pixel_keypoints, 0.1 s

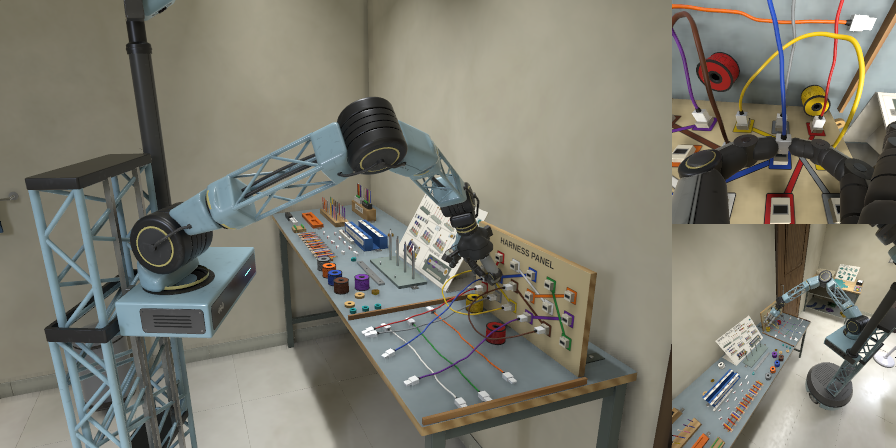R 438 159 1438, 41 81 42, -34 -29 89, 11, tips 0 -19 157, 30 126 156, 0 16 160, -30 126 156. Base. Camera 719, -4 -96 -29

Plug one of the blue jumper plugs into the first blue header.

R637532500651583504646578497t500510495i500500500m500481489r500500500 B500500500
